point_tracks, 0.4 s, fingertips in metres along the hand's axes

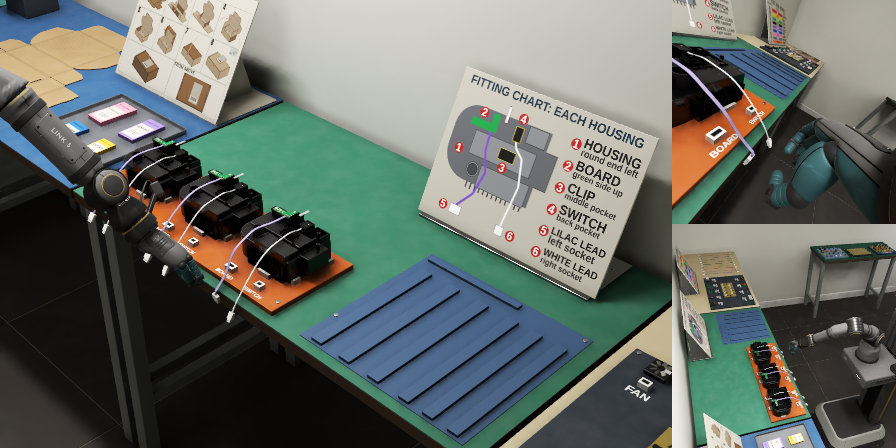R -259 97 1758, 25 65 71, 70 38 -60, 15, tips 14 20 90, 14 59 91, 5 37 62. Base. Camera 1079, -1 -84 -55
0: (163.3, 234.3, 1.672)
1: (182.6, 274.0, 1.768)
2: (194.9, 282.2, 1.747)
3 thumb: (0.014, 0.020, 0.090)
4 index: (0.014, 0.059, 0.091)
5 middle: (0.005, 0.037, 0.062)
base: (0.000, 0.000, 0.000)

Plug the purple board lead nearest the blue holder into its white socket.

0: (169.5, 258.3, 1.686)
1: (193.9, 287.3, 1.790)
2: (206.1, 296.6, 1.770)
